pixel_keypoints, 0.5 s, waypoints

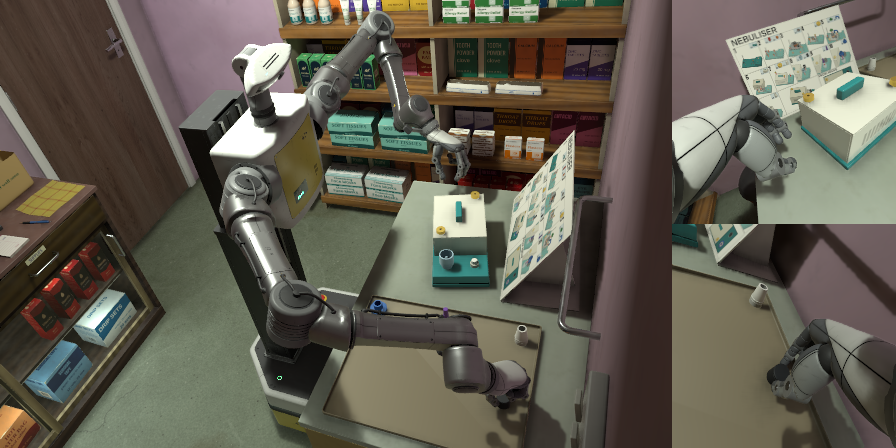R 371 382 1216, 17 74 65, 90 -38 20, 15, tips 15 28 134, 16 71 135, 7 47 79, -11 43 71. L 356 -151 1710, 11 94 33, -87 -6 48, 31, tips 15 -27 134, 26 -74 135, 7 -74 135, -11 -44 71. Base. Camera 1168, -18 -74 -65

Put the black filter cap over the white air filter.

R665677501660729502667723500t501516495i503483496m500500494r500500495 L611370500t500500500i500500500r500500500 B500500500
